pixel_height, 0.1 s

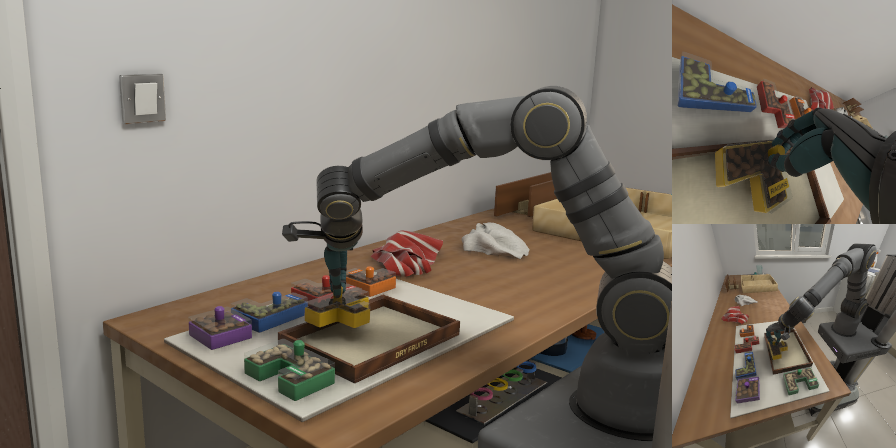R 5 406 1117, 3 100 0, 7 0 100, 8, tips 13 28 104, 20 49 105, 6 49 105. Base. Camera 498, 0 25 97, 100 -1 0

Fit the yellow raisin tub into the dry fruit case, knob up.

R337288091500500499492t501515495i499493497m499494497 B500500500
